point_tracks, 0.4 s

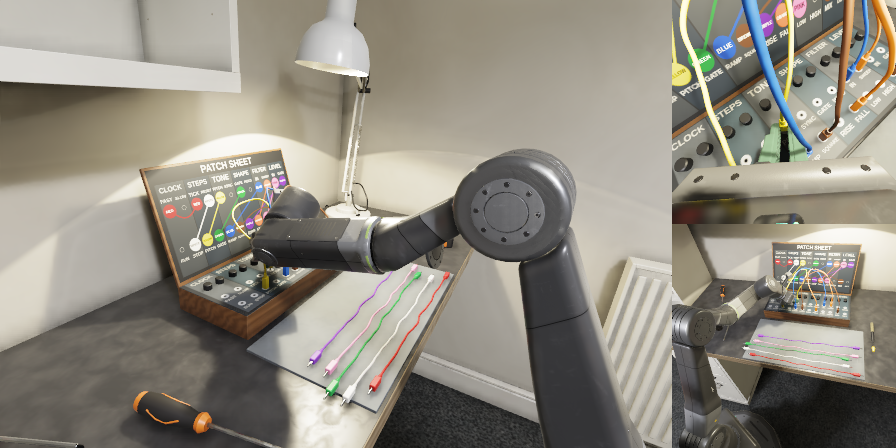R -145 84 807, -32 46 83, 91 -10 41, 10. Camera 1183, 5 -94 -33
0: (281.1, 237.9, 0.708)
1: (264.2, 261.3, 0.801)
2: (277.1, 259.4, 0.813)

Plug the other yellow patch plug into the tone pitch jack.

0: (281.3, 245.8, 0.716)
1: (266.9, 268.6, 0.811)
2: (275.5, 267.3, 0.819)
